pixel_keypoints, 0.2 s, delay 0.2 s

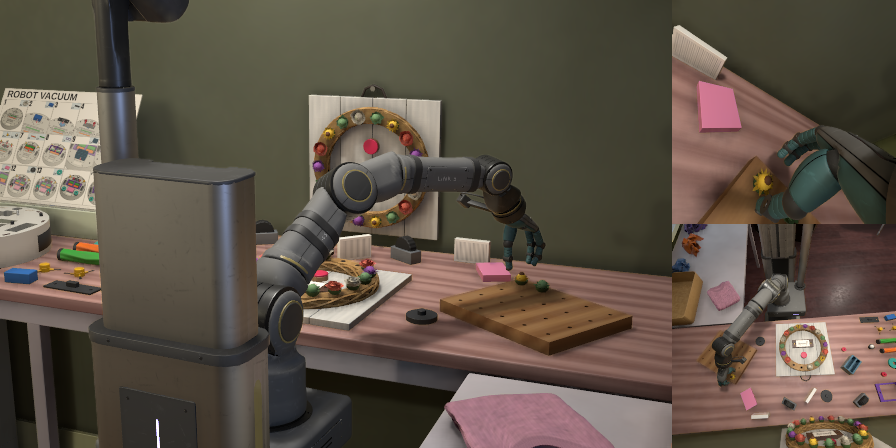R 361 74 1838, 0 97 25, 81 -15 57, 49, tips 13 8 105, 20 70 105, 6 70 105. Base. Camera 1381, 0 -97 -25

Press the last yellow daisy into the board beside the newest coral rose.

R687472501671566500697557502t500499500i500500500m500500500 B500500500
